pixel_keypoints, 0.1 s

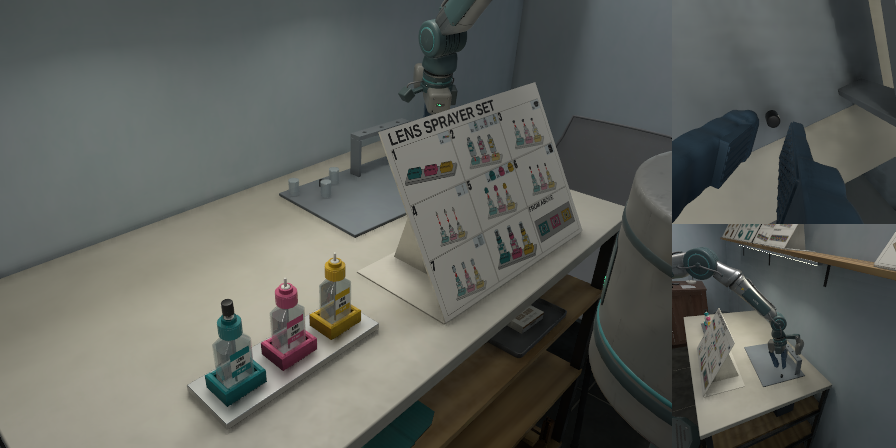R 219 -195 1296, 0 77 64, -3 -64 76, 21. Base. Camera 532, -1 -88 -48

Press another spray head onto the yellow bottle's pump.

R598305502593382503591367502 B500500500
